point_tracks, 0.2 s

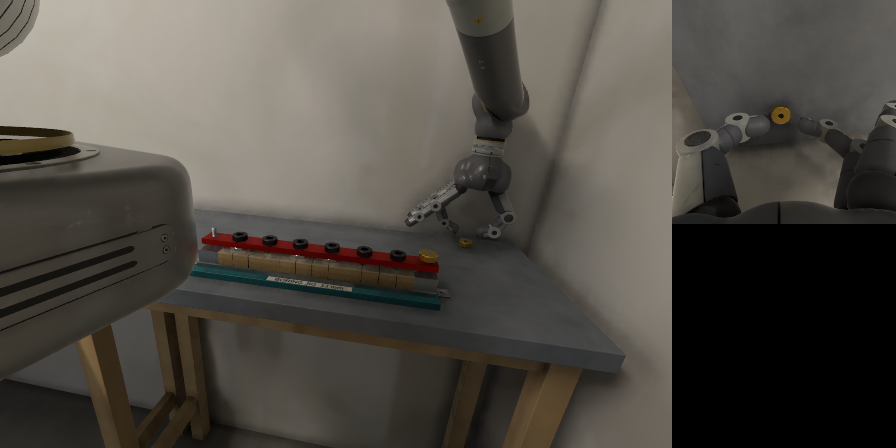R 295 20 686, -9 94 34, -95 -19 26, 34, tips 0 -30 158, 30 125 157, 0 27 160, -30 124 157. Base. Camera 268, 5 -94 -33
0: (478.8, 179.7, 0.645)
1: (478.0, 234.3, 0.679)
2: (452.9, 229.6, 0.693)
3: (0.000, -0.030, 0.158)
4: (0.030, 0.125, 0.157)
5: (0.000, 0.027, 0.160)
6: (-0.030, 0.124, 0.157)
base: (0.000, 0.000, 0.000)

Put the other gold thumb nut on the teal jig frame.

0: (478.5, 182.4, 0.649)
1: (478.0, 236.4, 0.683)
2: (453.0, 231.8, 0.697)
5: (0.000, 0.028, 0.160)
6: (-0.030, 0.123, 0.157)
base: (0.000, 0.000, 0.001)
